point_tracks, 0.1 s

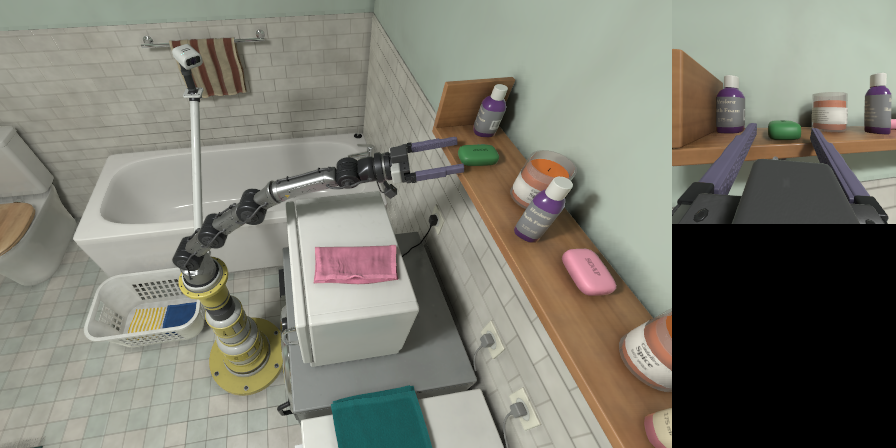R 258 -151 726, 96 -13 -25, -4 81 -58, 74. Camera 1953, 1 -64 -77
0: (398.0, 163.4, 0.756)
1: (450.1, 139.2, 0.753)
2: (457.4, 169.4, 0.699)

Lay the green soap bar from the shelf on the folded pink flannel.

0: (404.2, 165.8, 0.760)
1: (455.6, 138.5, 0.751)
2: (463.6, 168.7, 0.697)
